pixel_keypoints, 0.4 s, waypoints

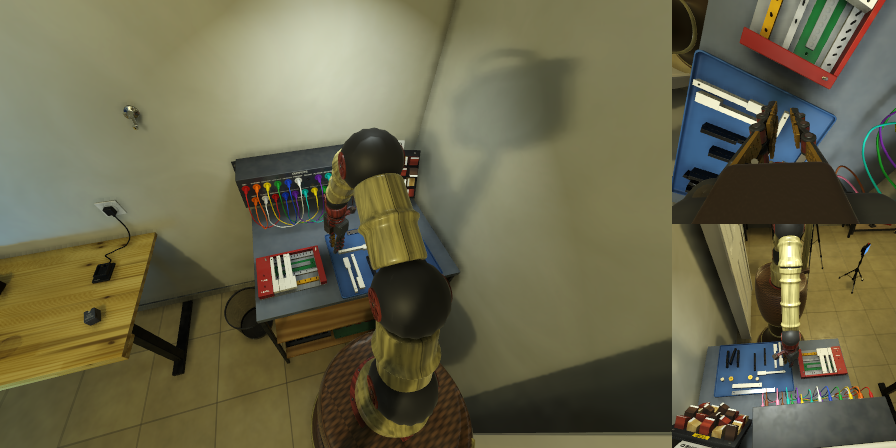R -2 91 1051, -1 65 76, -68 -56 47, 20. Base. Camera 963, 0 -64 -76

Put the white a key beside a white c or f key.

R520499546519531540516519545 B500500500
